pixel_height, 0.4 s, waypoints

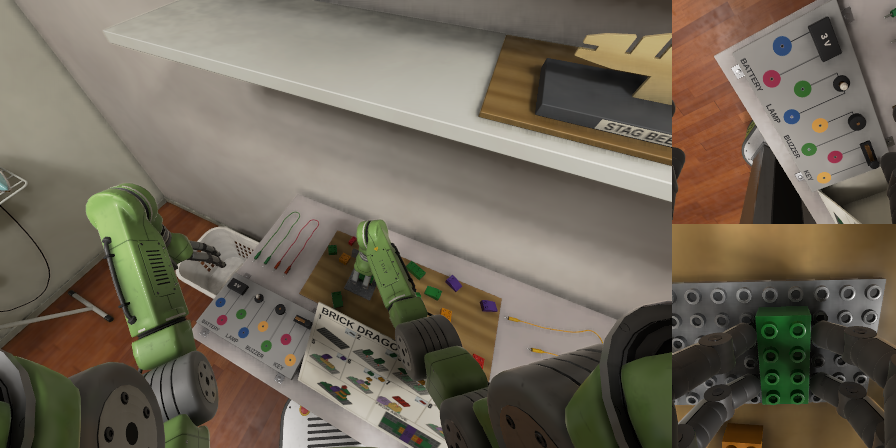R 99 857 397, 0 100 0, -43 0 -90, 32, tips 19 -24 145, 18 24 146, -18 24 146, -18 -24 146. L -357 610 286, 0 100 0, 81 0 58, 126, tips 18 74 147, 18 -74 147, -18 -74 147, -18 74 147. Base. Camera 893, 0 81 58, 100 0 0

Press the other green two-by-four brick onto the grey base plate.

R366272051500502500513t500493501i500506500m500506500r500493500 L189273282 B500500500
